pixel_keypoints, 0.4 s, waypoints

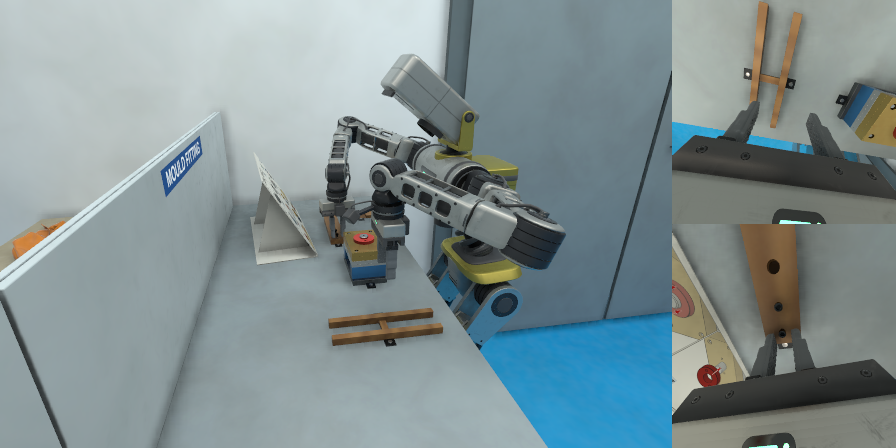R 6 31 1321, 3 93 38, 97 -12 22, 22. L 113 93 875, 3 92 38, -13 -38 92, 67. Base. Camera 568, -3 -92 -38

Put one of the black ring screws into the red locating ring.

R500462499498512502504511498 B499500500
